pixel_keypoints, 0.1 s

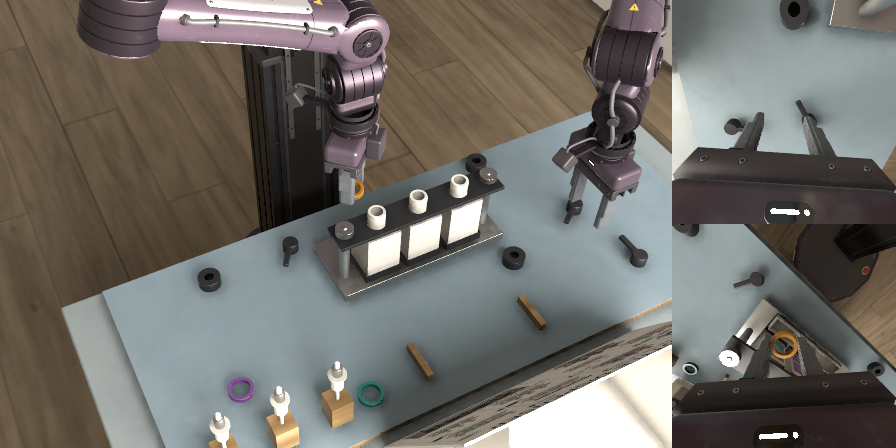R 24 -57 1316, 0 67 74, 31 -71 63, 35. L 392 -27 1375, 0 67 74, -45 -66 60, 52. Base. Camera 1933, -1 -67 -74

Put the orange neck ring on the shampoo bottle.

R553325491545434495553403490 L767388500
